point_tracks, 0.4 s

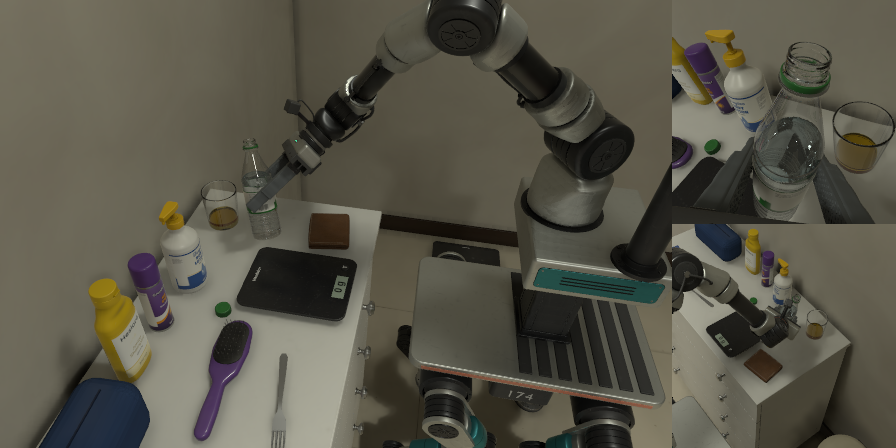R -175 -52 1056, -72 68 12, -22 -39 90, 58. Camera 772, 1 -76 -65
0: (292.5, 158.6, 1.042)
1: (253.2, 204.8, 1.021)
2: (250.7, 192.1, 1.091)

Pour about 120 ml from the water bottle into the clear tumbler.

0: (275.4, 163.3, 1.037)
1: (236.5, 208.4, 0.997)
2: (238.8, 207.0, 1.070)
